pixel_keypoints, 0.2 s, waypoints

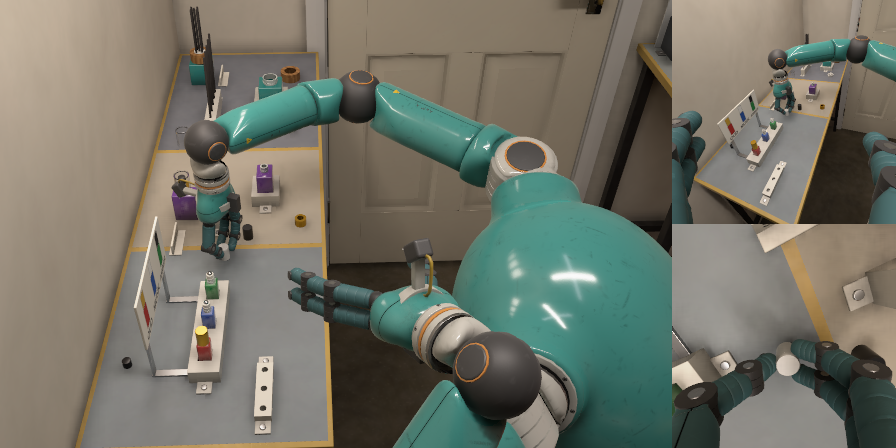R -209 43 1316, 0 75 66, 34 -62 70, 10, tips 0 -13 145, 12 14 146, -12 13 146. L 27 57 792, -45 -30 84, 89 -15 43, 126, tips 0 75 145, 12 -74 147, -12 -74 147. Base. Camera 937, 0 -75 -66

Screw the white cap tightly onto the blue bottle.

R376432478383516481385506477t500509496i500495498m500493498 L583640500
